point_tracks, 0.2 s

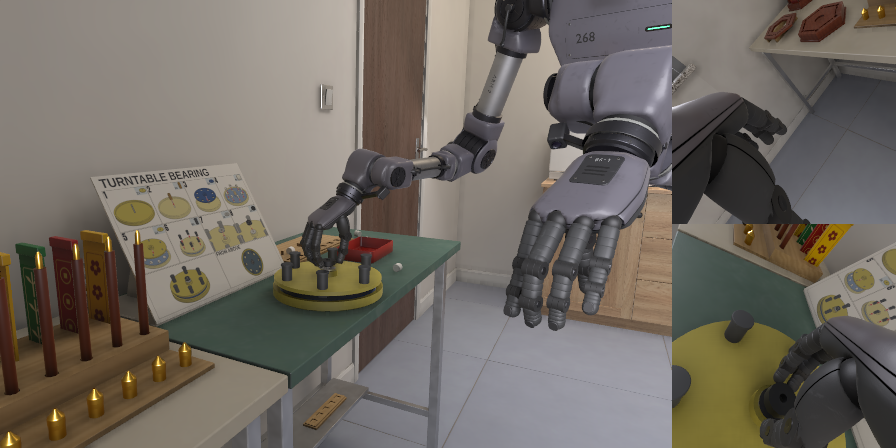R -14 77 1076, 0 98 19, -87 10 -49, 36, tips 15 21 124, 23 72 125, 5 72 126, -13 73 122, -33 73 109. L 212 67 473, -1 98 20, 79 -11 60, 96, tips 15 12 123, 26 -105 124, 5 -106 125, -16 -106 122, -40 -102 103. Base. Camera 360, 1 -98 -19
0: (328.1, 203.9, 1.053)
1: (339.6, 256.7, 1.090)
2: (317.0, 260.1, 1.062)
3: (0.015, 0.021, 0.124)
4: (0.023, 0.072, 0.125)
5: (0.005, 0.072, 0.126)
6: (-0.013, 0.073, 0.122)
7: (-0.033, 0.073, 0.109)
10: (569.3, 167.4, 0.449)
11: (586.3, 281.9, 0.507)
12: (522.9, 306.3, 0.438)
13: (0.015, 0.012, 0.123)
14: (0.026, -0.105, 0.124)
15: (0.005, -0.106, 0.125)
16: (-0.016, -0.106, 0.122)
17: (-0.040, -0.102, 0.103)
base: (0.000, 0.000, 0.000)

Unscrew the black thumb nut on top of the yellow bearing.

0: (327.4, 204.1, 1.051)
1: (340.2, 258.7, 1.074)
2: (314.5, 258.5, 1.075)
4: (0.022, 0.071, 0.125)
5: (0.005, 0.073, 0.126)
6: (-0.013, 0.072, 0.122)
10: (569.2, 167.3, 0.449)
11: (586.2, 281.8, 0.507)
12: (522.8, 306.2, 0.437)
